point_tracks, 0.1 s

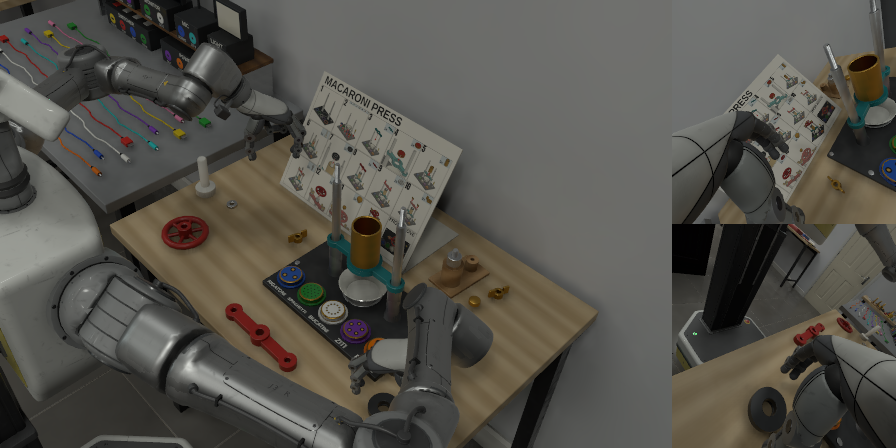R 86 303 1243, -2 74 67, -90 -30 31, 85, tips 10 0 134, 25 101 135, 7 101 135, -11 43 71. L -129 -148 1461, -1 73 68, -96 17 -20, 72, tips 11 -7 134, 25 -95 136, 6 -94 136, -11 -43 71. Base. Camera 1869, 2 -74 -67
0: (388.3, 352.1, 1.163)
1: (411.6, 405.3, 1.227)
2: (356.7, 383.0, 1.260)
3: (0.010, 0.000, 0.134)
4: (0.025, 0.101, 0.135)
5: (0.007, 0.101, 0.135)
6: (-0.011, 0.043, 0.071)
10: (270.2, 102.6, 1.380)
11: (251.3, 155.1, 1.452)
12: (294.7, 148.4, 1.470)
13: (0.011, -0.007, 0.134)
14: (0.025, -0.095, 0.136)
15: (0.006, -0.094, 0.136)
16: (-0.011, -0.043, 0.071)
base: (0.000, 0.000, 0.000)

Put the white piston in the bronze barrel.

0: (388.3, 352.2, 1.163)
1: (411.7, 405.4, 1.227)
2: (356.7, 383.1, 1.260)
3: (0.011, 0.000, 0.134)
6: (-0.011, 0.044, 0.070)
10: (253.1, 100.7, 1.416)
11: (235.2, 151.9, 1.488)
12: (278.1, 146.2, 1.505)
13: (0.011, -0.006, 0.134)
16: (-0.011, -0.044, 0.071)
